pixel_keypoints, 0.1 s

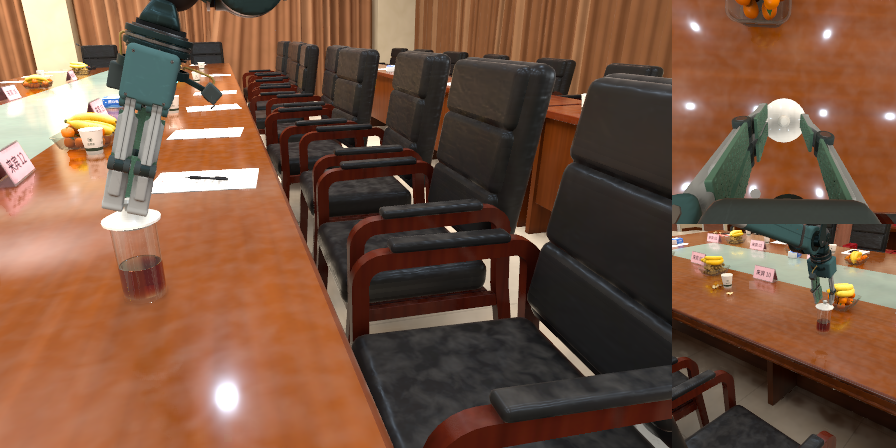R -308 -51 740, -29 92 27, -25 -35 90, 56. Camera 1172, -2 -93 -36

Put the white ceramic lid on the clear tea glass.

R310332500291462491299436508
